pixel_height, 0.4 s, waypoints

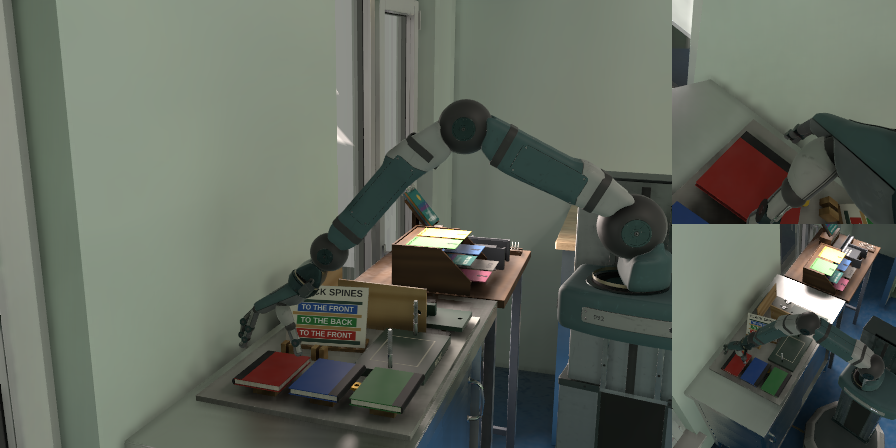R -144 566 1362, -7 99 -10, -92 -3 38, 96, tips 15 -17 121, 21 106 124, 4 111 123. Base. Camera 667, 0 22 97, 100 2 0

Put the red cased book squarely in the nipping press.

R273365058500500500500t500500500i500504499m500500500
